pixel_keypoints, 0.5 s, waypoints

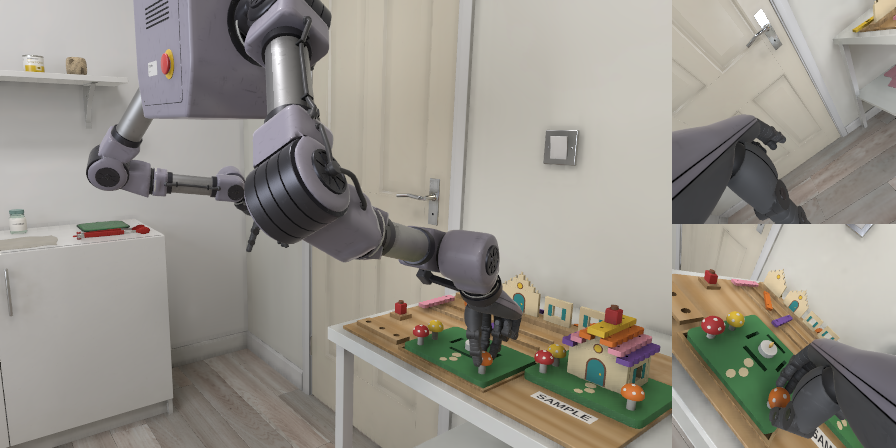R 252 223 883, -1 98 19, 63 -14 76, 25, tips 14 26 124, 22 66 125, 5 66 126, -12 43 56, -28 40 51. L -203 64 1517, -2 98 19, -81 10 -58, 96, tips 15 12 123, 26 -105 124, 5 -106 125, -16 -106 122, -40 -102 103. Base. Camera 1237, 1 -98 -18

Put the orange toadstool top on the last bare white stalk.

R648592500638699497650684503t500496500i500504500m500504500r500499500l500500500 L430471500413534500448527500 B500501500
